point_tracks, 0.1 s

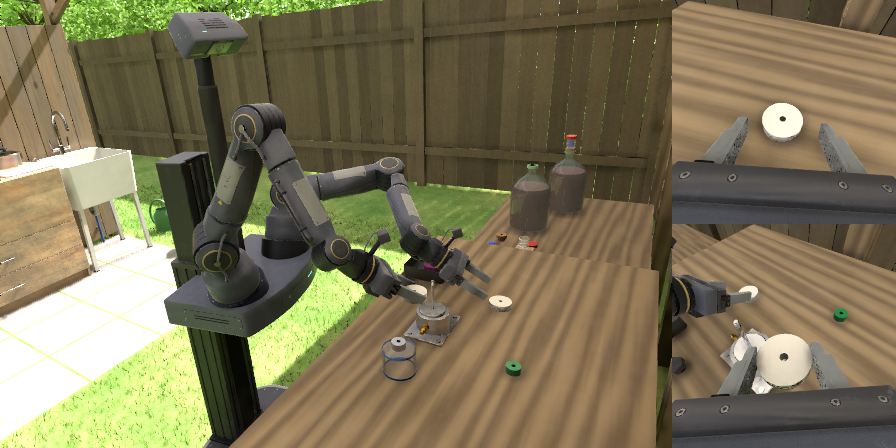R 179 154 1050, 84 41 34, 20 35 -91, 57. L 402 169 1242, 82 56 -13, -39 38 -84, 78. Base. Camera 1560, -8 -92 -37
0: (370.1, 270.5, 1.008)
1: (407.1, 282.2, 1.085)
2: (419.1, 298.5, 1.015)
10: (445.8, 260.2, 1.257)
11: (481.1, 294.7, 1.201)
12: (485.4, 276.9, 1.283)
base: (0.000, 0.000, 0.000)

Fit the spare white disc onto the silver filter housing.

0: (383.0, 256.3, 1.036)
1: (416.2, 267.5, 1.117)
2: (430.3, 281.2, 1.051)
10: (445.7, 260.1, 1.258)
11: (480.9, 294.6, 1.201)
12: (485.3, 276.9, 1.283)
